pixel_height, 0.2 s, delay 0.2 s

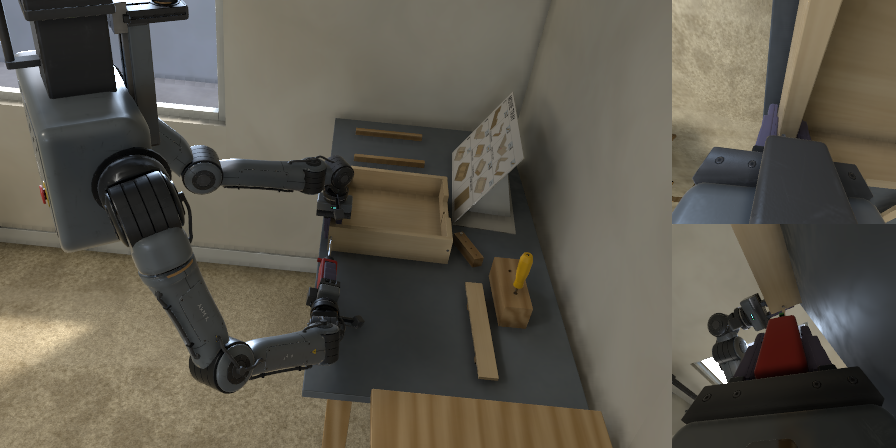R 69 1135 1261, 4 5 100, -17 98 -4, 46. L 82 1160 1467, 1 100 0, 100 -1 -7, 19. Base. Camera 1192, 5 61 79, 100 -8 0

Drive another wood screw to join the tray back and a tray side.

R326270059500501501490 L331234032500500500481 B500500500
